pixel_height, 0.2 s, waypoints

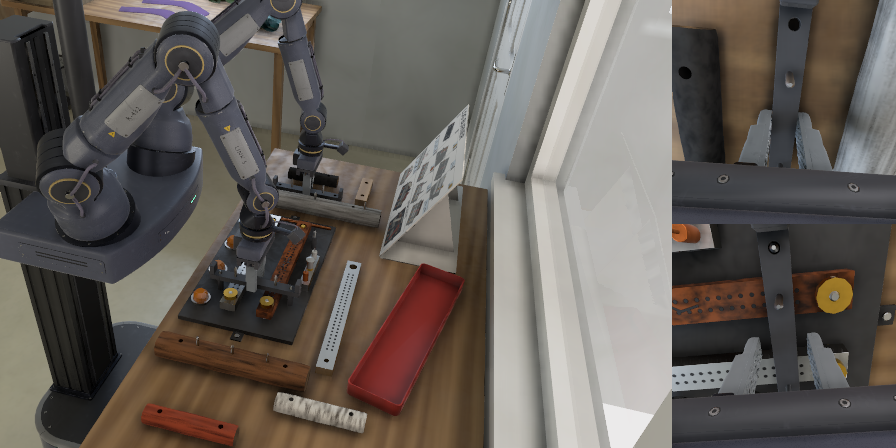R -93 858 969, 0 100 0, -22 -1 -98, 42. L 6 903 1412, 0 100 0, -21 0 -98, 22. Base. Camera 910, 6 58 81, 100 -9 0

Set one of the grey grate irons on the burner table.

R255279048500500499460 L306189004500500500520 B500500500
